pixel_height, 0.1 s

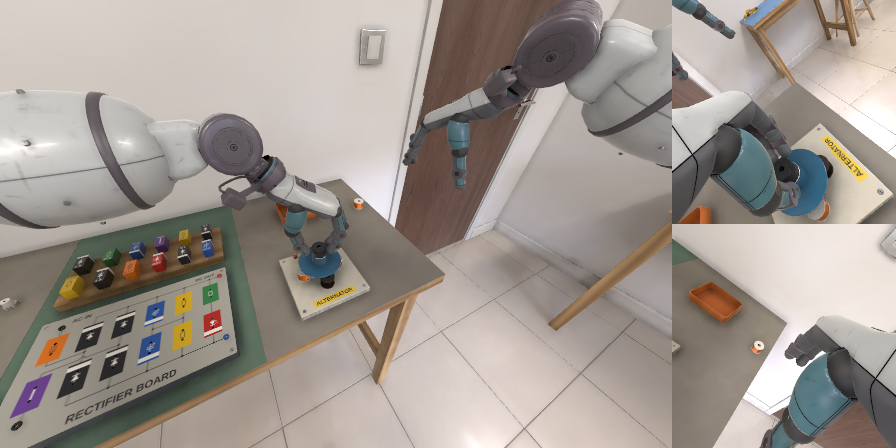R 222 222 478, 0 100 0, -51 0 86, 119, tips 21 -14 152, 30 130 154, 6 130 154. L -38 335 342, 0 100 0, -96 0 -28, 35, tips 21 -30 153, 30 -86 155, 6 -85 154. Base. Head -20 39. Camera 432, 0 63 78, 100 0 0

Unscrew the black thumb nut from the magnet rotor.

R432168210500500500500t500500500i500500500m500500500 L318245096500543500501t500501500m500500500 B500500500
